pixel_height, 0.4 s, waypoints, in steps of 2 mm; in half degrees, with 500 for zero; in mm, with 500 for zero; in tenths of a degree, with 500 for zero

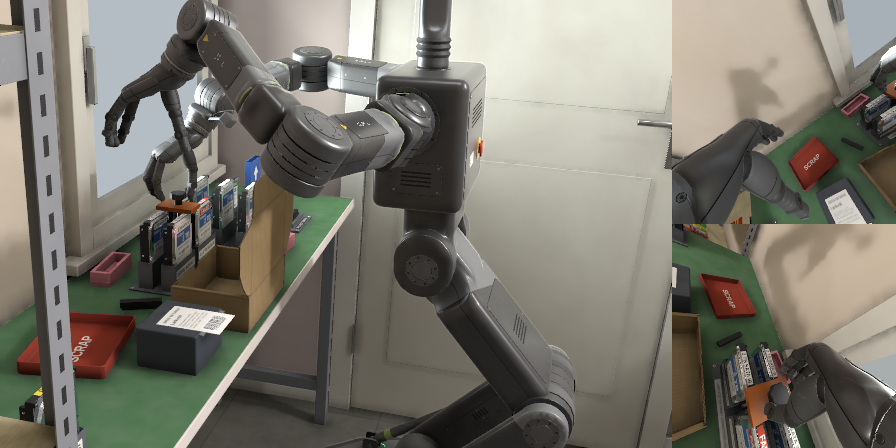R -319 505 1588, 0 100 0, -85 0 -53, 47, tips 20 14 125, 21 76 125, 4 77 125, -13 76 122, -28 79 110. L -289 314 1261, 0 100 0, 97 0 -23, 96, tips 15 12 123, 21 -106 124, 4 -106 125, -13 -107 122, -28 -104 102. Base. Camera 1452, 2 33 94, 100 -5 0

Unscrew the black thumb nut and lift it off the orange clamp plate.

R158190473500500500499t494500500i501500500m500500500r500499500l500500500 L150141569500500500500 B500500500
